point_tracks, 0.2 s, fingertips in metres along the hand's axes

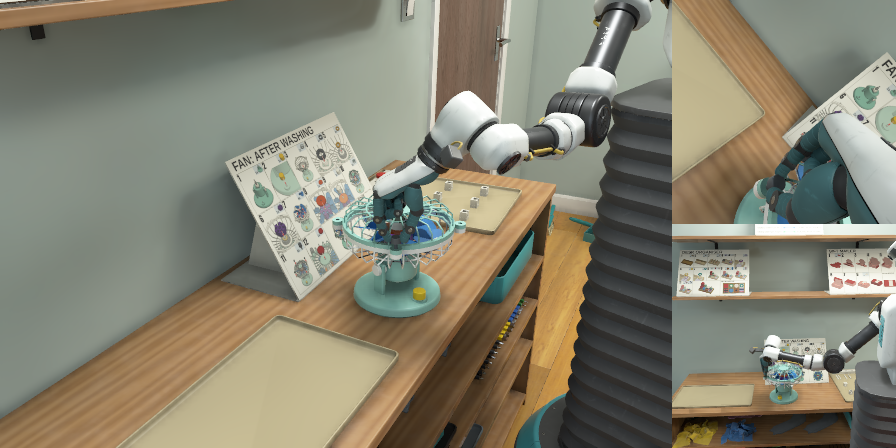R 100 18 1036, 2 91 41, -98 -6 19, 4, tips 15 34 124, 16 60 125, 7 45 63, -10 43 56, -22 42 51. Base. Camera 627, -2 -91 -41
0: (396.0, 166.1, 0.987)
1: (401.8, 234.3, 1.034)
2: (387.7, 233.4, 1.038)
3 thumb: (0.015, 0.034, 0.124)
4 index: (0.016, 0.060, 0.125)
5 middle: (0.007, 0.045, 0.063)
6 ring: (-0.010, 0.043, 0.056)
7 little: (-0.022, 0.042, 0.051)
base: (0.000, 0.000, 0.000)

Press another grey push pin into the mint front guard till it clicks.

0: (396.2, 167.1, 0.988)
1: (401.0, 235.2, 1.035)
2: (389.1, 234.5, 1.039)
3 thumb: (0.016, 0.047, 0.119)
4 index: (0.019, 0.044, 0.120)
6 ring: (-0.010, 0.043, 0.055)
7 little: (-0.021, 0.042, 0.051)
